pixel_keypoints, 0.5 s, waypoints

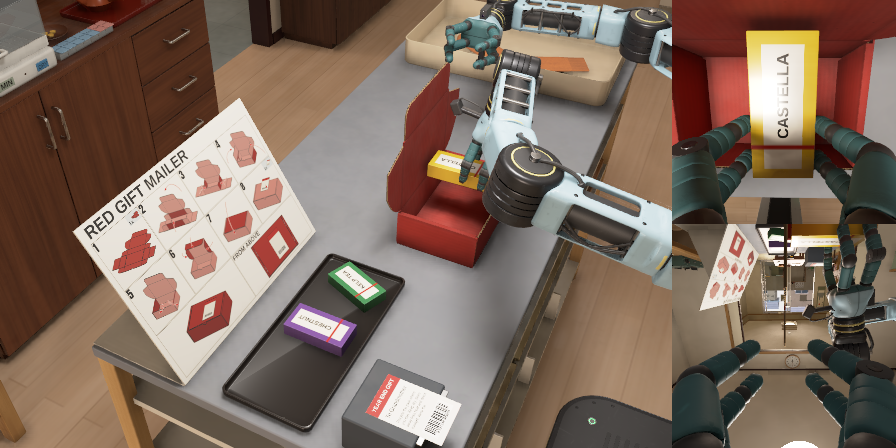R 257 -342 1428, -48 57 -67, 88 30 -38, 42, tips 18 -29 131, 19 29 131, -19 29 131, -19 -29 131. L 274 -102 1372, -15 71 69, 47 -56 68, 50, tips 19 32 131, 19 -34 131, -19 -34 131, -19 33 131. Base. Camera 1764, -1 -77 -64

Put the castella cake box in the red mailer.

R647209499611239500643249499i500500500r500500500 L665336512650399508641420516t500485497i500523494m500524494r500477494 B500500500
